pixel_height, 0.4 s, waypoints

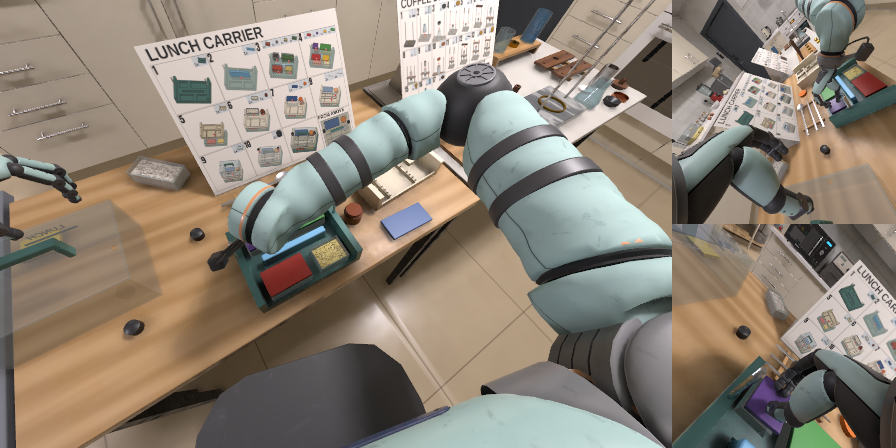R -135 446 237, -3 100 -2, -51 0 86, 15, tips 12 25 104, 18 53 105, 3 52 104. L -362 295 176, 0 100 0, -53 0 -85, 57, tips 13 -4 105, 18 -74 105, 4 -74 105. Base. Camera 508, 6 86 51, 100 -6 0

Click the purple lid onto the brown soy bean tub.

R254234053500500500501t500501500i500500500m500501501 L041211213500500500499t500500500i500500500m500500500 B500500500
